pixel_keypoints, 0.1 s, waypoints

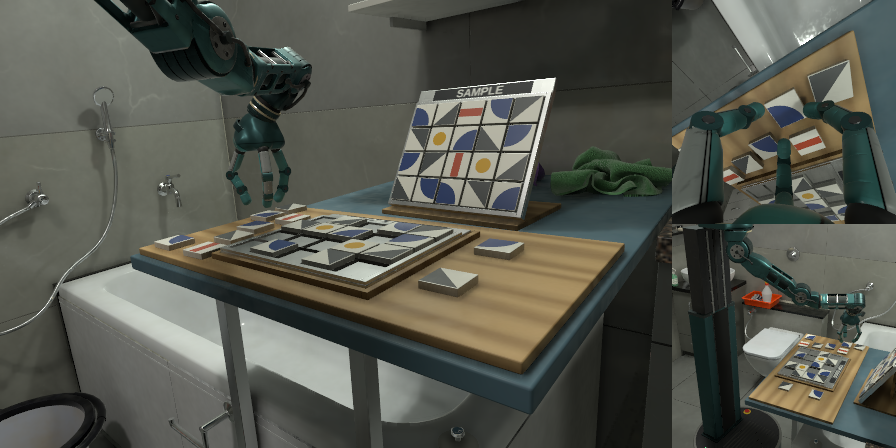R -141 -52 906, 5 98 21, 98 -1 -21, 53, tips 0 -35 152, 30 17 153, -30 18 152. Base. Camera 211, -8 -97 -24

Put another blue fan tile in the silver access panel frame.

R423376502409469503447467501t500500500i500500500m501500500 B500500500
